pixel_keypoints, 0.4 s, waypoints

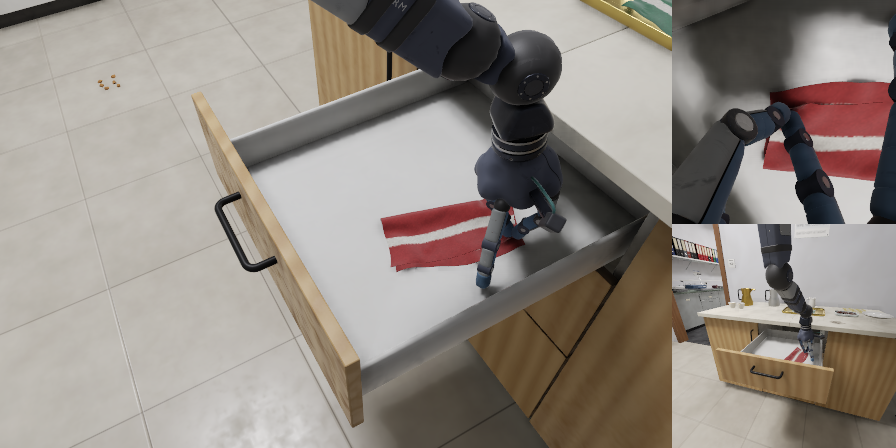R 241 5 700, 22 64 74, -80 -32 51, 0, tips 0 -4 148, 94 0 143, 0 7 152, -92 0 144. Base. Camera 1204, -6 -64 -77

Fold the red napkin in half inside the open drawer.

R681411501684510501670503501t500517490i496500502m501471483r502500501
